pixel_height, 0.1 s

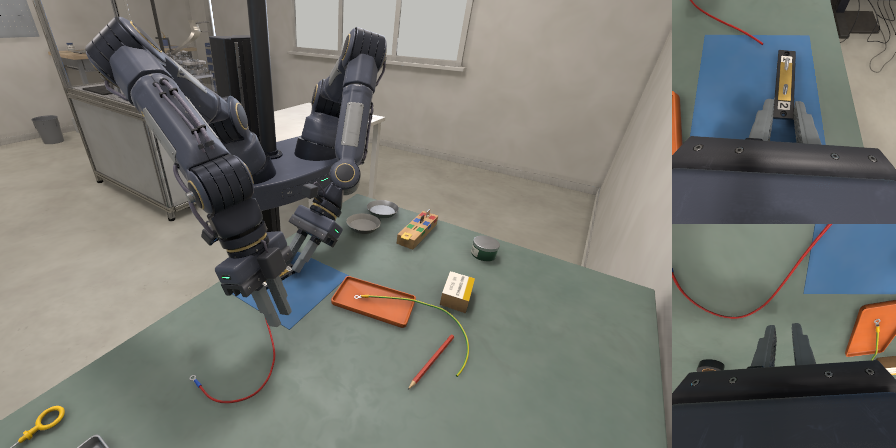R -86 417 414, 31 94 -16, 49 -2 87, 19. L -86 470 616, -50 67 -54, -73 0 68, 24. Camera 489, 1 51 86, 100 -2 0

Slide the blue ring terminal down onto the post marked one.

R245330069499509501500 L292262020500500500476
